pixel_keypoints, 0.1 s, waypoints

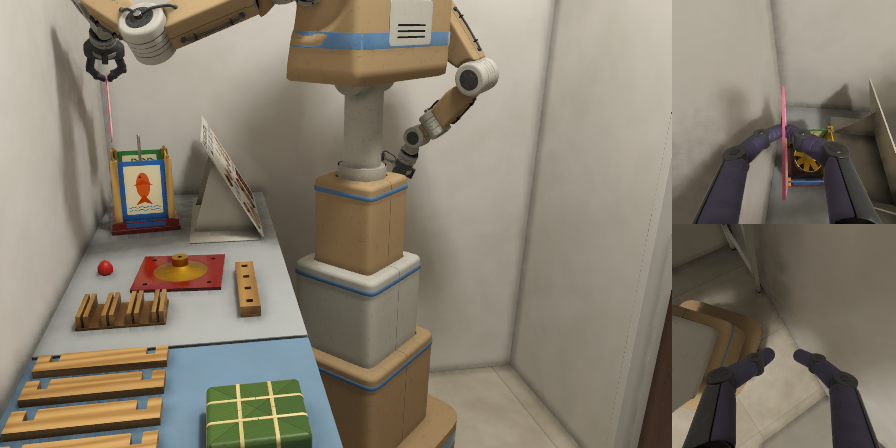R 166 -81 1946, -34 78 53, 38 -40 83, 21, tips 0 -19 146, 0 19 147. L -587 -376 1548, -28 38 88, 94 -7 33, 0, tips 0 7 146, 0 -7 146. Base. Camera 1341, 2 -95 -32

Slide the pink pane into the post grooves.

R565415500549463502552458498i500500500 L267250508275292509267292509t500484492i500523487 B501499500
